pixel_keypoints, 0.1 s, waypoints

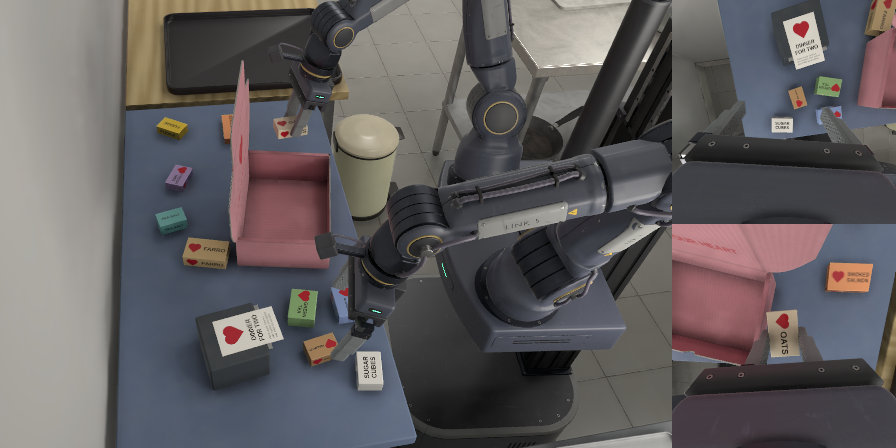R -87 -205 1274, -37 70 62, -32 -72 62, 39. L 7 133 898, -41 61 68, 2 -74 67, 110. Base. Camera 926, 7 -67 -74

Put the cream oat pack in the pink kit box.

R475278495459365497451340494 L542567499504582499504695500 B500500500
